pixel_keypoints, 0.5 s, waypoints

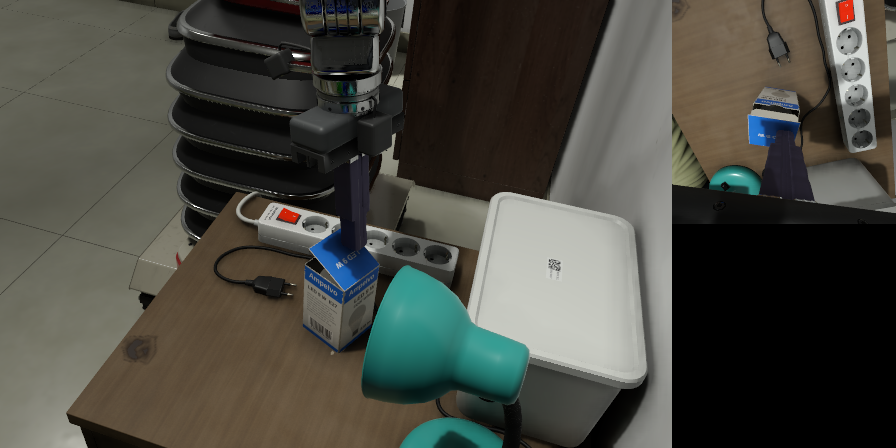R 21 14 722, 5 83 55, 67 -44 60, 0. Camera 611, 6 -77 -63

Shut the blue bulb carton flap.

R509397520506539517519524520
